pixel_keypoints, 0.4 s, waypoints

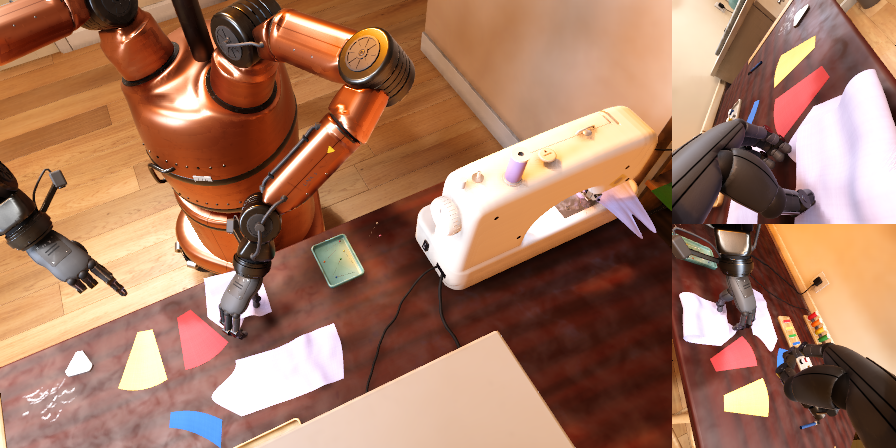R -388 91 828, 7 54 84, 79 49 -38, 0, tips 28 65 80, 24 92 102, 5 33 53, -8 32 49. L -168 170 951, 14 60 79, 58 -69 42, 44, tips 12 -11 104, 18 -68 105, 4 -68 105, -11 -68 102. Camera 1635, -7 -53 -85

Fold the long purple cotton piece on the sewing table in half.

R223527500t500501499i499500501m500500500r500500500 L392586504421620501403652506t501495500i500506500m500505500r500505500
